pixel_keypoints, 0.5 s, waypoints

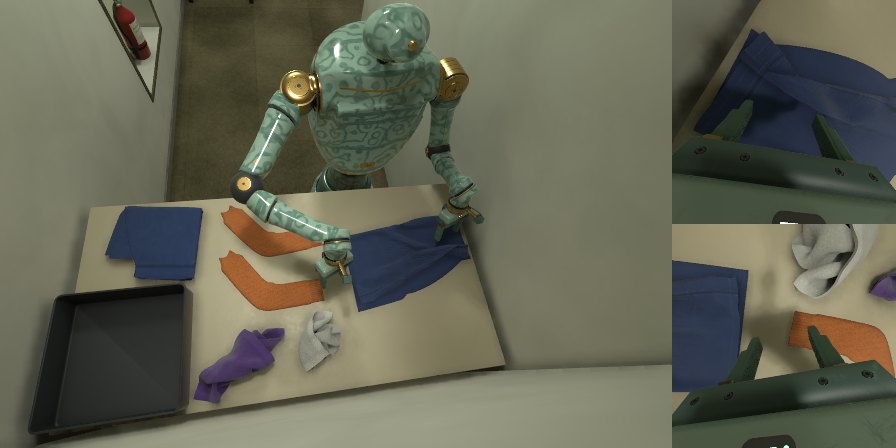R -11 179 1089, -6 63 77, -80 43 -42, 64. L 414 33 1250, -3 70 72, -85 36 -39, 82. Base. Camera 1186, 10 -42 -90

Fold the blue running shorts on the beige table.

R492533502504559497476570507 L612473533591512532618507518 B500500500
